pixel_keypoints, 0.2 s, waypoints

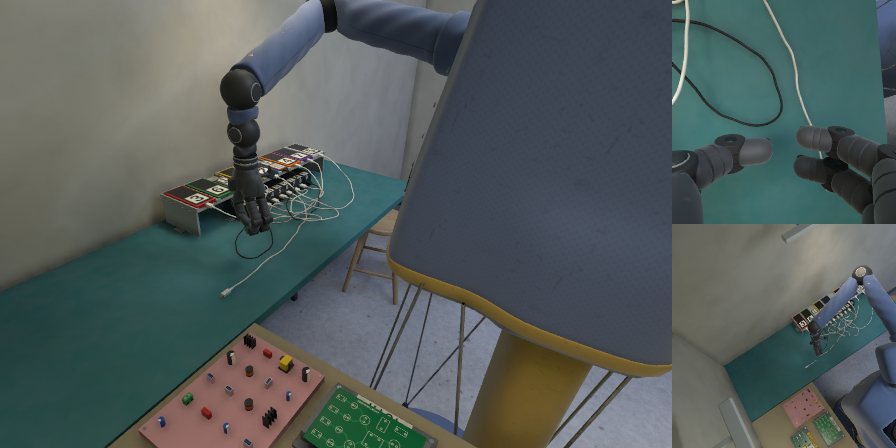R -234 10 1012, -5 87 49, 65 40 -65, 19, tips 0 -22 159, 15 20 160, -15 20 160. Base. Camera 629, 5 -87 -49

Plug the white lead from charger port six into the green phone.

R403463456401519459413529457t500500500i500501500m500500500 B500500500
